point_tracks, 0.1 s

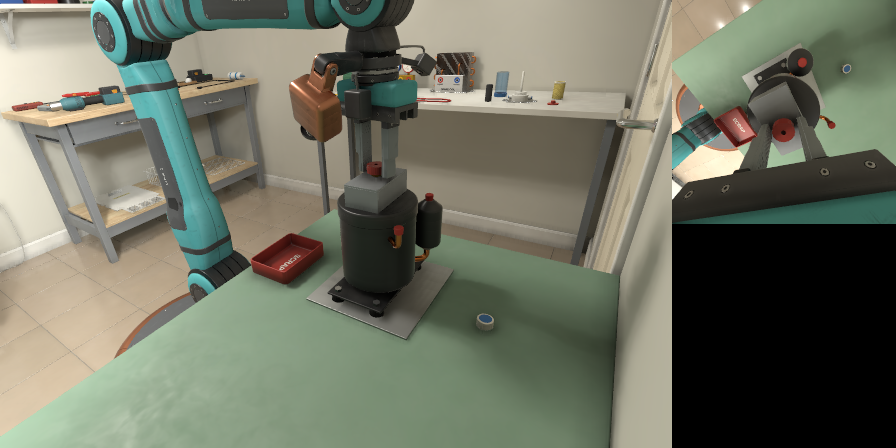R 61 -88 567, 7 89 46, 66 30 -68, 37. Camera 407, -7 -88 -46
0: (374.2, 79.9, 0.512)
1: (362.4, 161.0, 0.587)
2: (390.1, 168.5, 0.548)

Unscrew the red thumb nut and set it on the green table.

0: (373.8, 79.9, 0.512)
1: (371.4, 159.0, 0.592)
2: (379.6, 170.9, 0.542)
